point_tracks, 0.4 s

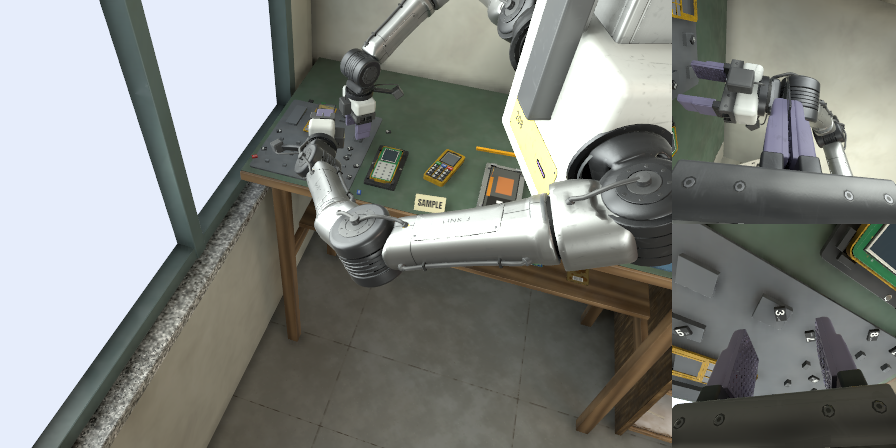R 57 -256 1409, -1 67 74, 36 69 -62, 53. L -24 -246 1222, 8 -74 66, 0 -66 -75, 1. Base. Camera 1787, 1 -67 -74
0: (358.5, 86.4, 1.321)
1: (351.3, 117.8, 1.432)
2: (362.1, 133.9, 1.387)
10: (319.5, 149.5, 1.143)
11: (324.5, 111.4, 1.215)
12: (324.6, 118.7, 1.230)
base: (0.000, 0.000, 0.000)

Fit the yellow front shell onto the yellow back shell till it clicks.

0: (326.5, 71.5, 1.365)
1: (313.4, 105.6, 1.468)
2: (340.3, 115.3, 1.440)
10: (319.4, 149.5, 1.143)
11: (324.5, 111.5, 1.215)
12: (324.5, 118.6, 1.230)
